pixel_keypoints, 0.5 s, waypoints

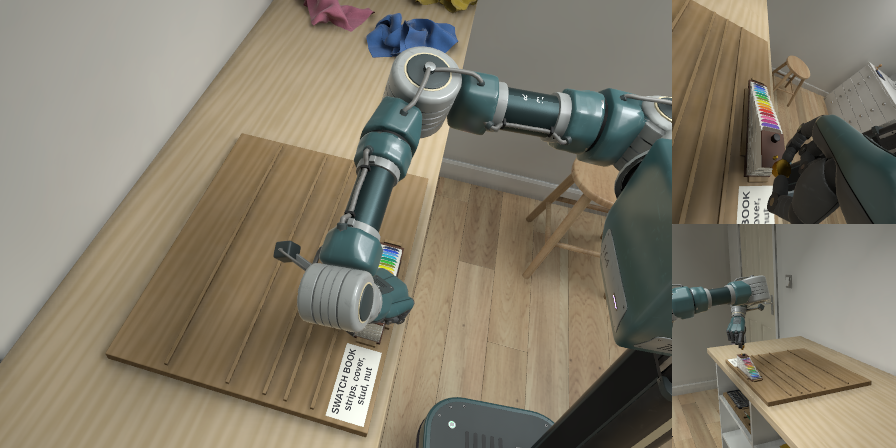R 48 143 830, -6 64 76, 67 -54 51, 8, tips 18 30 107, 19 62 109, 6 45 62, -11 43 55, -22 42 51. Base. Camera 815, 7 -65 -75

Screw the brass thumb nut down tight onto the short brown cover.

R549555519536630518540615516t501507496i501490494m500499501r500500500l500500500 B500500500
